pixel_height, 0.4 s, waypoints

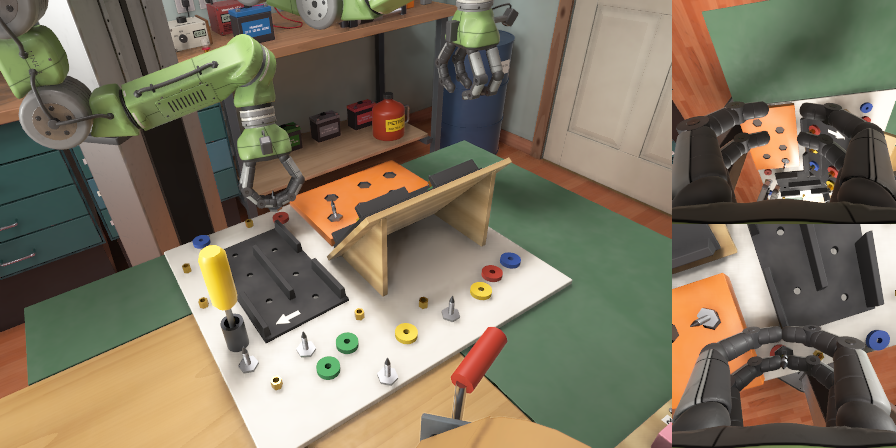R -147 466 714, 8 95 -30, -96 -1 -28, 0, tips 18 -8 131, 18 5 130, -18 9 131, -18 -10 131. L 219 325 834, 1 100 0, 38 0 -92, 30, tips 18 23 131, 18 -23 131, -18 -23 131, -18 23 131. Base. Camera 529, -4 59 81, 100 7 0

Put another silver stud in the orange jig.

R320190064500489499500t500502499i500497498m500496498r500504498 L465093204501500499499t500500500i500500500m500500500r500500500 B501500500
